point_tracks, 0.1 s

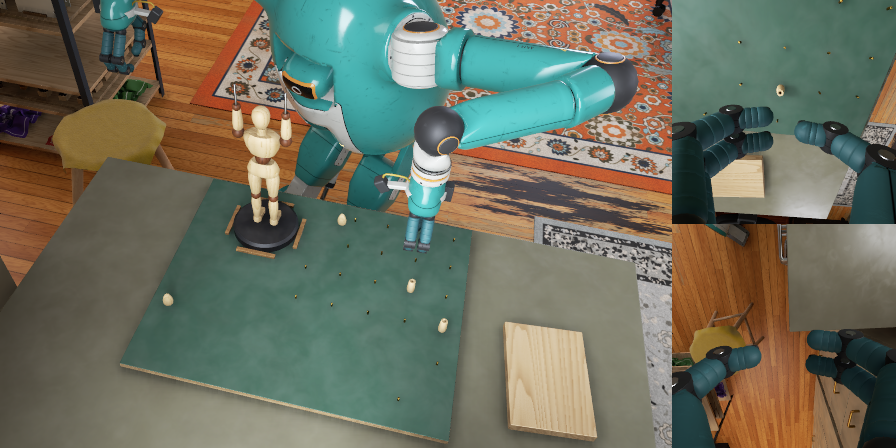R -395 -311 1226, -6 67 74, -21 72 -66, 35, tips 0 -27 129, 12 26 131, -12 25 131. L 138 21 1095, -5 66 75, 16 -73 66, 16, tips 0 17 129, 12 -16 131, -12 -16 130. Base. Camera 990, 5 -66 -75
0: (117.6, 4.5, 1.137)
1: (136.0, 54.1, 1.245)
2: (123.7, 69.9, 1.208)
3: (0.000, -0.027, 0.129)
4: (0.012, 0.026, 0.131)
5: (-0.012, 0.025, 0.131)
10: (425.8, 186.0, 1.006)
11: (415.8, 227.5, 1.107)
12: (414.1, 243.2, 1.083)
13: (0.000, 0.017, 0.129)
14: (0.012, -0.016, 0.131)
15: (-0.012, -0.016, 0.130)
base: (0.000, 0.000, 0.000)

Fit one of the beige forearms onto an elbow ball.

0: (117.5, 4.6, 1.137)
1: (135.9, 54.2, 1.244)
2: (123.7, 70.0, 1.208)
4: (0.012, 0.025, 0.131)
10: (426.4, 207.8, 1.038)
11: (416.0, 246.0, 1.140)
12: (415.7, 262.0, 1.115)
13: (0.000, 0.017, 0.130)
15: (-0.012, -0.016, 0.131)
